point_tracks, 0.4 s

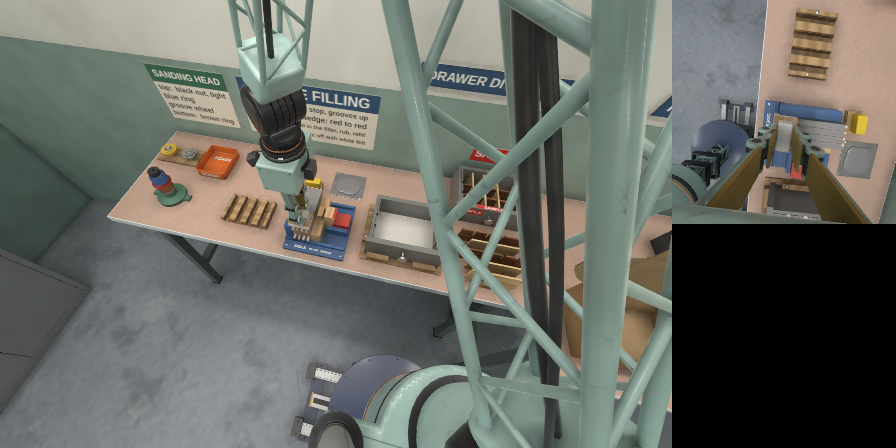R -102 -30 757, 1 52 85, 24 -83 50, 24. Camera 761, 0 -53 -85
0: (291.8, 184.3, 0.654)
1: (295.6, 218.8, 0.745)
2: (300.6, 205.8, 0.768)

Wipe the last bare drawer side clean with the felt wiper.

0: (300.3, 165.1, 0.694)
1: (304.3, 198.1, 0.790)
2: (307.4, 189.6, 0.805)
